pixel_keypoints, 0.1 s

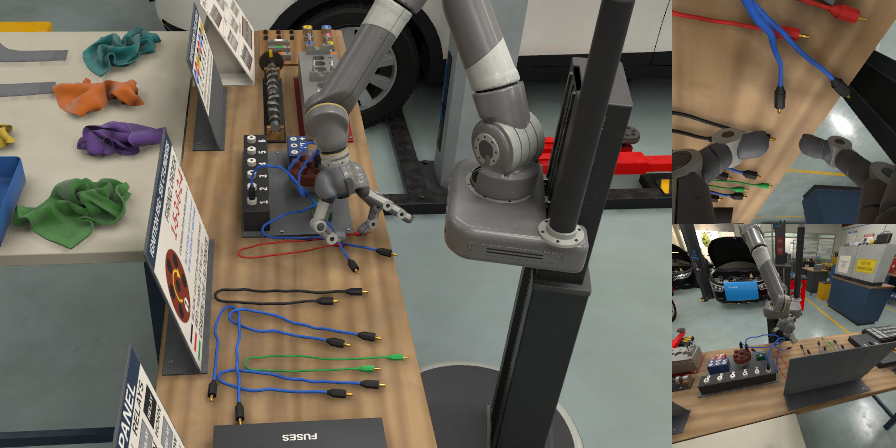R 36 27 1785, 20 90 39, 92 -31 25, 28, tips 0 -27 158, 30 125 157, 0 25 160, -30 125 157. Base. Camera 1171, 3 -80 -60

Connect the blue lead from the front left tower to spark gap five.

R505443503506523502524514501t500500500i500500500m500501500r500500500 B500500500
